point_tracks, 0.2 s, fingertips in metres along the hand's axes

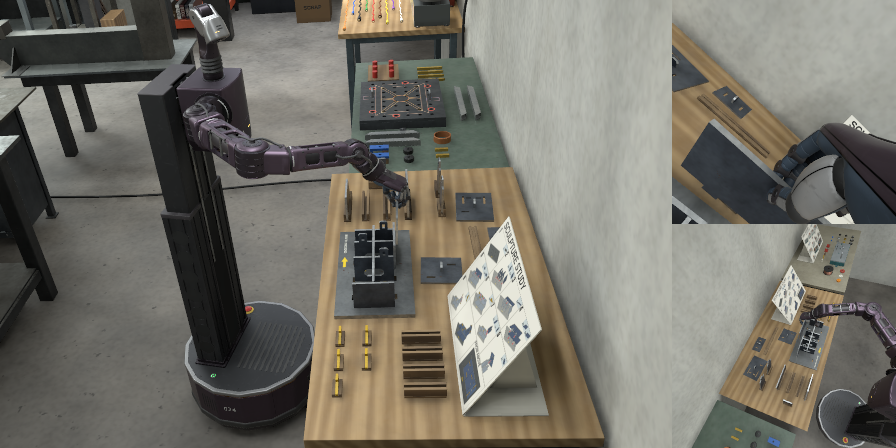R 167 -56 1859, 12 82 56, 99 -7 -11, 0, tips 13 33 103, 19 46 105, 5 46 105, -8 34 52, -17 32 46. Base. Camera 1246, -7 -83 -56
0: (392.7, 164.3, 1.792)
1: (392.2, 202.7, 1.860)
2: (399.5, 202.2, 1.858)
3 thumb: (0.013, 0.033, 0.103)
4 index: (0.019, 0.046, 0.105)
5 middle: (0.005, 0.046, 0.105)
6 ring: (-0.008, 0.034, 0.052)
7 little: (-0.017, 0.032, 0.046)
base: (0.000, 0.000, 0.000)

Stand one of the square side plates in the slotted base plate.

0: (394.6, 180.9, 1.754)
1: (394.6, 219.5, 1.821)
2: (402.0, 218.9, 1.819)
3 thumb: (0.019, 0.071, 0.075)
4 index: (0.015, 0.024, 0.093)
5 middle: (0.004, 0.026, 0.091)
